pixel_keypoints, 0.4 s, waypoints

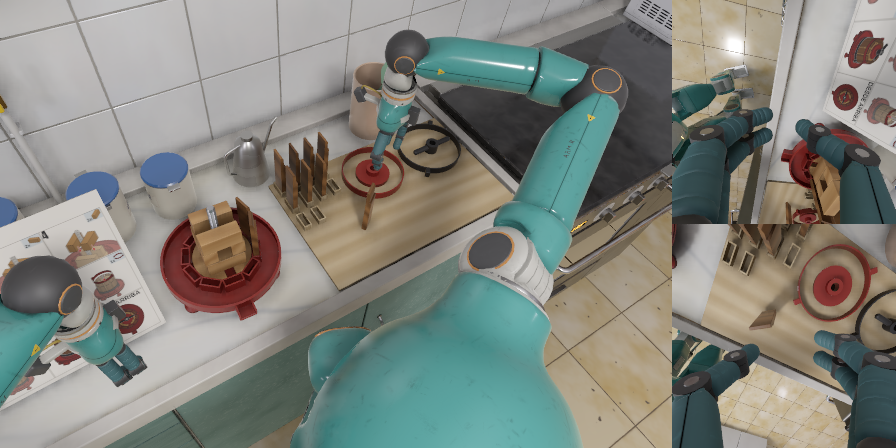R 99 -145 986, -7 58 81, 45 -71 54, 54, tips 0 -33 145, 12 38 147, -12 38 147. L -311 190 707, -2 52 86, -64 -67 39, 22, tips 0 20 145, 12 -19 147, -12 -19 146. Base. Camera 924, 6 -58 -81

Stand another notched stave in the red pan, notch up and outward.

R553336504536409515552397491t500514500i500482500m500482500 L253651500279675501295711499t500500500i500500500m500500500 B500500500
